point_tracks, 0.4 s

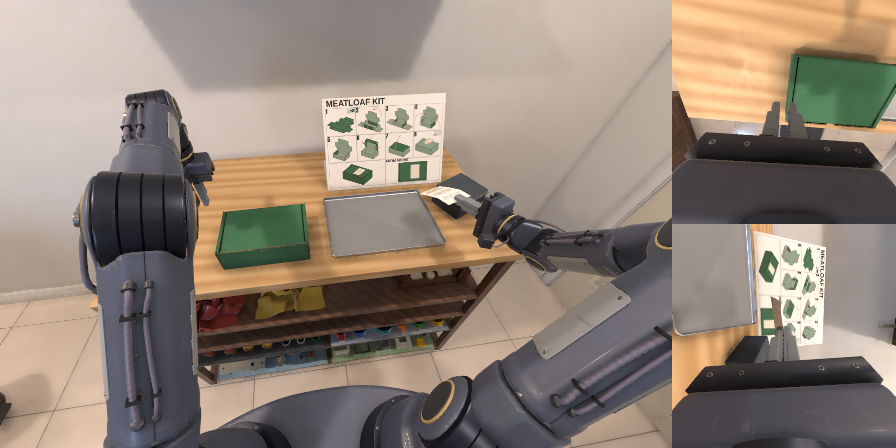R 323 -62 697, -47 -52 71, -9 -78 -62, 0. L -333 -57 657, 0 66 75, 99 -11 10, 12. Base. Head -8 47. Camera 624, 0 -68 -73
0: (501.0, 222.9, 0.611)
1: (458.1, 202.2, 0.703)
2: (459.7, 195.8, 0.690)
10: (178.4, 158.6, 0.567)
11: (206.3, 199.0, 0.658)
12: (193.0, 200.3, 0.655)
base: (0.000, 0.000, 0.000)
head: (-0.140, 0.821)

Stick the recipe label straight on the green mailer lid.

0: (457.0, 227.5, 0.599)
1: (421.2, 205.1, 0.693)
2: (422.2, 198.7, 0.680)
10: (185.9, 156.6, 0.571)
11: (212.7, 197.0, 0.663)
12: (199.5, 198.3, 0.660)
